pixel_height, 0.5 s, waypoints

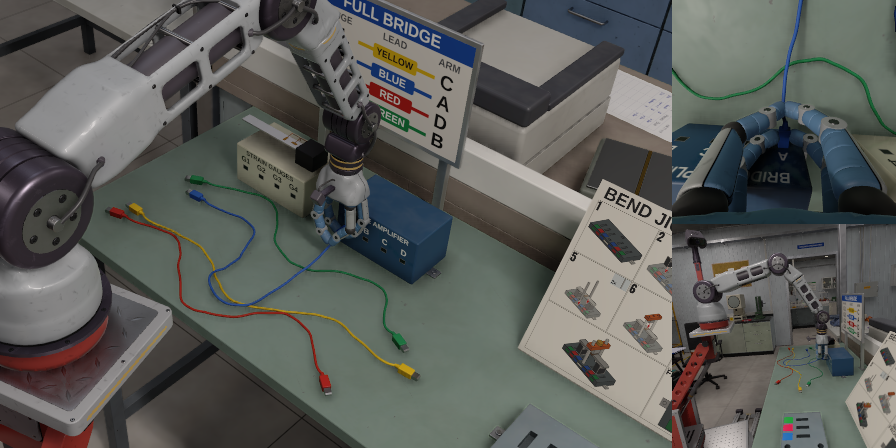R 72 1088 1269, -4 100 -5, -82 0 57, 0, tips 19 -3 146, 18 6 147, -18 12 146, -18 -12 145. Base. Camera 1141, 4 64 77, 100 -6 0

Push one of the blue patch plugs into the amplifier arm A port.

R335226068503499499527t500482500i500515500m500510500r500489502 B500500500
